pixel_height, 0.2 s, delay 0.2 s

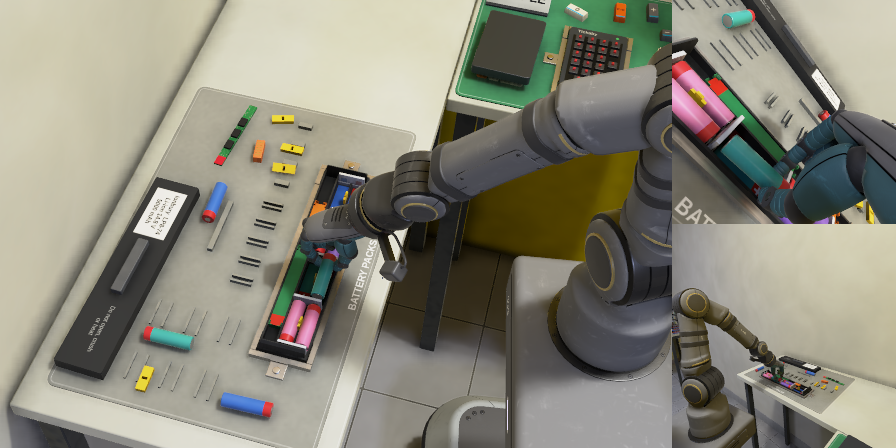R 5 1019 716, 2 100 6, -96 0 29, 4, tips 13 28 104, 13 52 105, 6 38 53. Base. Camera 1049, 1 80 61, 100 -1 0

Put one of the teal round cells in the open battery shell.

R327267022500500500496t501511496i502489496m500500500 B500500500
